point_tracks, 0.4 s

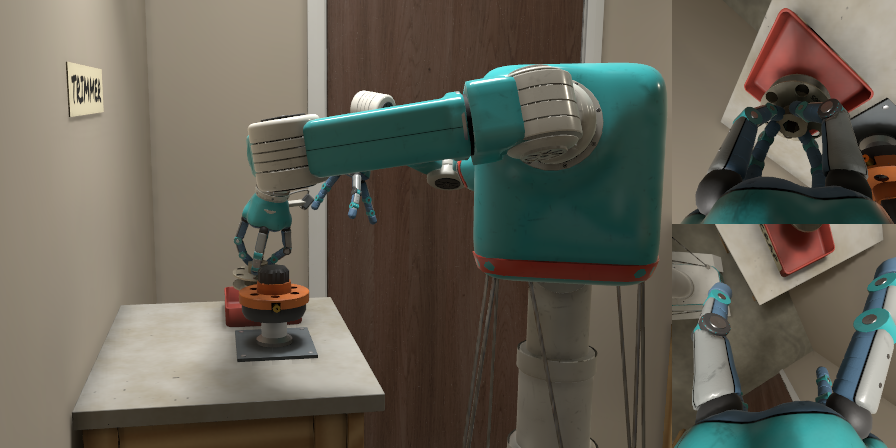R -5 -30 1515, -37 93 -7, -50 -13 86, 126, tips 0 -73 123, 96 0 108, 0 73 123, -97 0 108. L -138 66 1360, -22 90 37, 97 22 6, 17, tips 0 17 121, 8 0 122, 0 -14 122, -30 0 122. Base. Camera 388, 0 -99 -16
0: (354.9, 151.6, 1.524)
1: (351.7, 212.1, 1.452)
2: (314.8, 203.7, 1.578)
3: (0.000, -0.073, 0.123)
4: (0.096, 0.000, 0.108)
5: (0.000, 0.073, 0.123)
6: (-0.097, 0.000, 0.108)
10: (270.0, 198.1, 1.315)
11: (267.4, 262.4, 1.361)
12: (246.6, 257.8, 1.359)
13: (0.000, 0.017, 0.121)
14: (0.008, 0.000, 0.122)
15: (0.000, -0.014, 0.122)
16: (-0.030, 0.000, 0.122)
base: (0.000, 0.000, 0.000)

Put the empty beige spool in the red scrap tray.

0: (354.9, 151.6, 1.524)
1: (351.8, 212.1, 1.452)
2: (314.8, 203.7, 1.577)
3: (0.000, -0.072, 0.123)
4: (0.096, 0.000, 0.109)
5: (0.000, 0.072, 0.123)
6: (-0.097, 0.000, 0.109)
10: (275.2, 202.9, 1.327)
11: (268.5, 265.6, 1.372)
12: (255.9, 262.8, 1.371)
13: (0.000, 0.005, 0.115)
14: (-0.011, 0.000, 0.110)
15: (-0.002, 0.008, 0.109)
16: (-0.004, 0.000, 0.111)
